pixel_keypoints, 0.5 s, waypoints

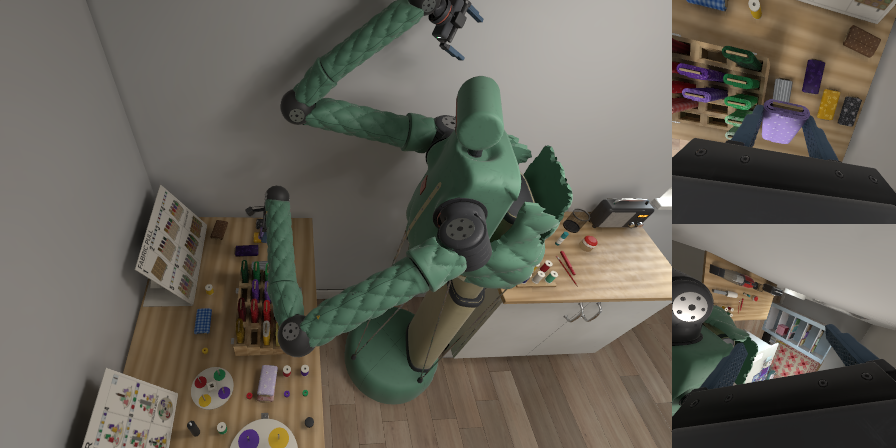R 407 -568 1197, 78 27 57, 42 -89 -16, 110. L -280 37 1534, -34 62 70, -7 -76 64, 55. Base. Camera 1462, 10 -64 -76

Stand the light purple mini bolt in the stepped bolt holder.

R607189499 L464528461441539439440560442 B500500500
